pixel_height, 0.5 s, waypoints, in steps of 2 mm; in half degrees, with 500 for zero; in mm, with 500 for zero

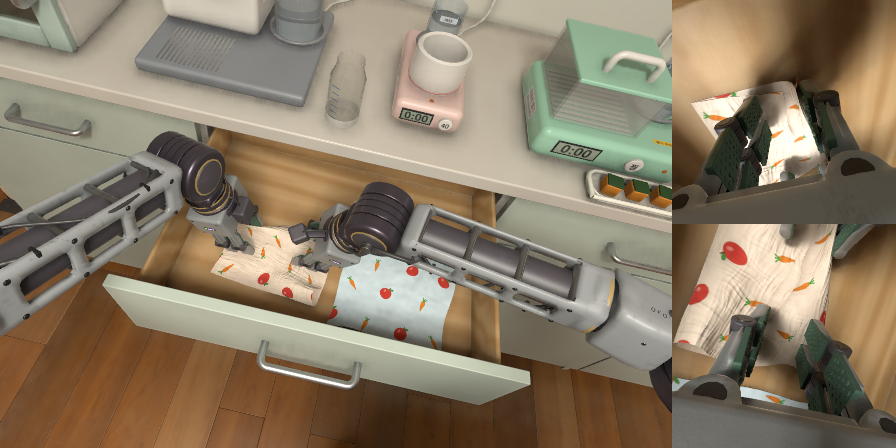R 37 636 357, -32 90 29, 18 -24 95, 40. L -86 638 384, 23 96 18, 19 -23 96, 43. Camera 1354, 11 83 54, 99 -13 0

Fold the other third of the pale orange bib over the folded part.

R307255367472501503505 L241233359471500510508
